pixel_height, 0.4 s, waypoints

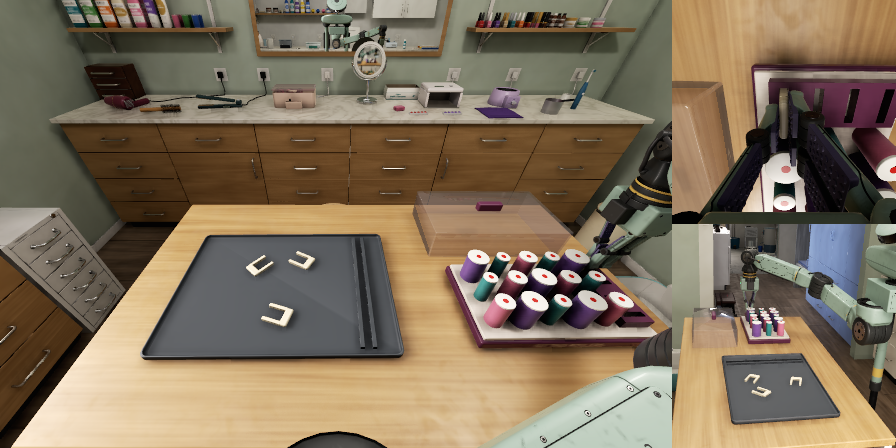R 536 393 377, 0 100 0, 2 0 -100, 7. Base. Camera 474, 0 63 78, 100 0 0

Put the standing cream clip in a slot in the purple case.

R596257080500500500511 B500500500
